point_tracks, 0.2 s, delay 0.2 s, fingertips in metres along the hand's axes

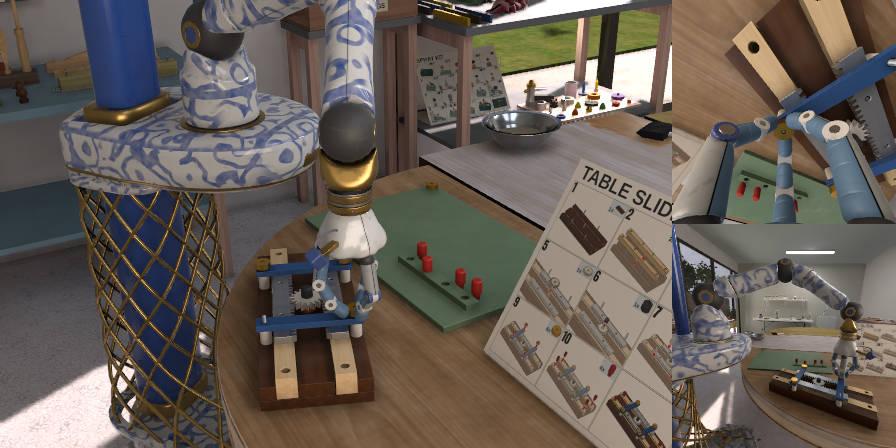R 25 113 1128, 4 91 42, -49 -35 80, 17, tips 0 -16 146, 15 3 145, -15 10 146. Base. Camera 1426, -4 -90 -42
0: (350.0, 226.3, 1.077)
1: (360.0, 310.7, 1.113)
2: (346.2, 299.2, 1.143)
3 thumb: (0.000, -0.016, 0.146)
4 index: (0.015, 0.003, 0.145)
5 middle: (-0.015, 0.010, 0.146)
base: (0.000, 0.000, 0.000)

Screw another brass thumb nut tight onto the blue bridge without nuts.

0: (350.3, 226.3, 1.077)
1: (358.2, 308.4, 1.119)
2: (348.7, 301.5, 1.137)
3 thumb: (0.000, -0.014, 0.145)
4 index: (0.010, 0.005, 0.144)
5 middle: (-0.014, 0.006, 0.145)
